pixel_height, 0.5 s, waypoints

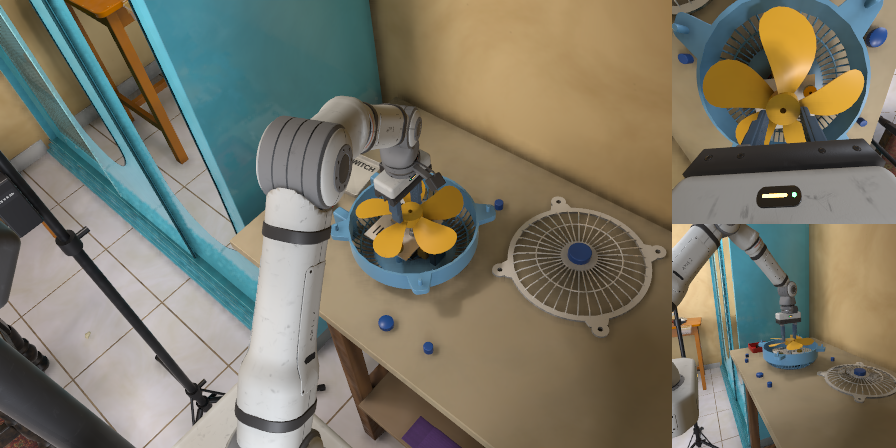R -14 972 789, 0 100 1, -70 1 -71, 46. Camera 1095, -12 78 61, 99 16 0

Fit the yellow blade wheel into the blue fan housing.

R406210113501501500490
